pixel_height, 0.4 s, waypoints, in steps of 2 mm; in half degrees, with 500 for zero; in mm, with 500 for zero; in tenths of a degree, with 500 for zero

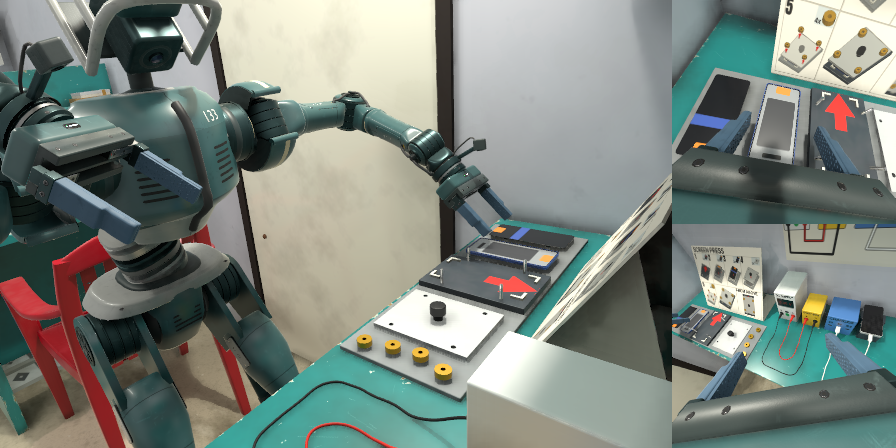R -184 122 421, 79 59 -15, -16 -4 -99, 110. L 286 350 865, 55 68 -49, -67 1 -74, 88. Base. Camera 1234, -4 35 94, 99 10 0

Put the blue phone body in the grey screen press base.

R159206556 L509246416499499500500 B500500500
